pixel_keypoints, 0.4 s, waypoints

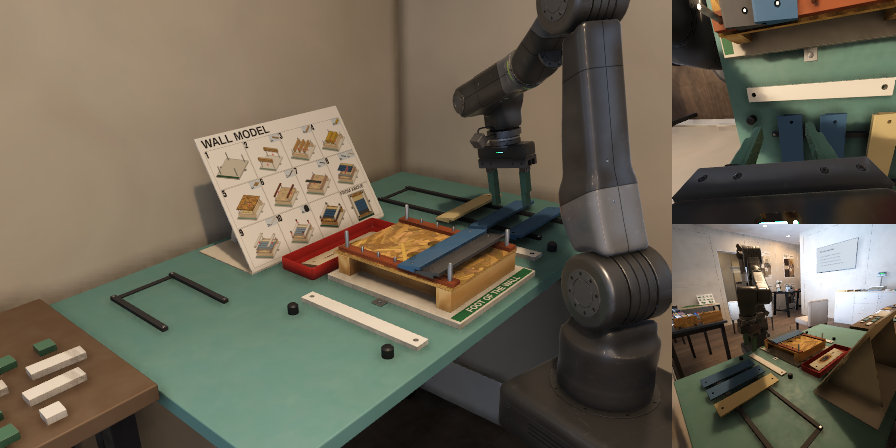R 374 -53 1327, 16 96 23, -70 -5 71, 60. Base. Camera 534, -5 -93 -36

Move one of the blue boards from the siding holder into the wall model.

R690379559712458559680457557 B500500500
